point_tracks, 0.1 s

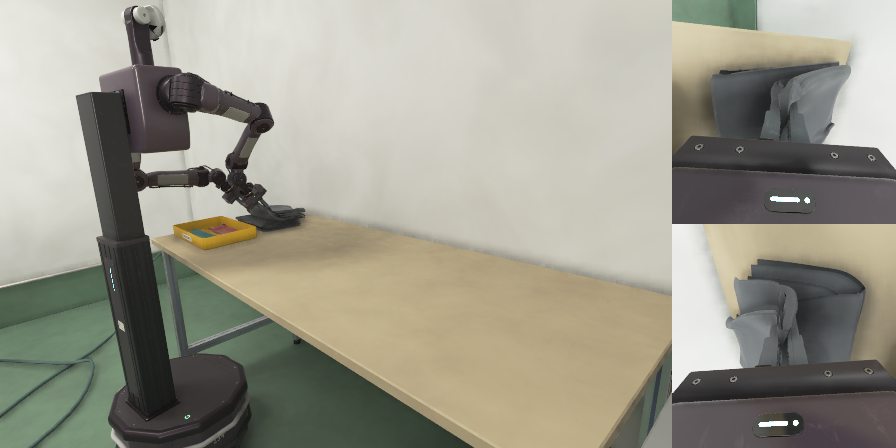R -317 -65 1853, 53 62 58, -55 77 -32, 8. L -445 -94 2005, 53 62 58, 55 -77 32, 8. Base. Camera 455, -5 -97 -24
0: (249.4, 191.7, 1.783)
1: (268.2, 206.7, 1.857)
2: (264.5, 211.3, 1.849)
10: (229.6, 188.1, 1.935)
11: (247.7, 202.0, 2.009)
12: (244.2, 206.3, 2.000)
base: (0.000, 0.000, 0.000)

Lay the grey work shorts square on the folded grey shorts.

0: (247.7, 194.0, 1.780)
1: (266.5, 209.2, 1.853)
2: (263.3, 213.2, 1.845)
10: (227.8, 190.2, 1.931)
11: (245.8, 204.4, 2.005)
12: (242.7, 208.1, 1.997)
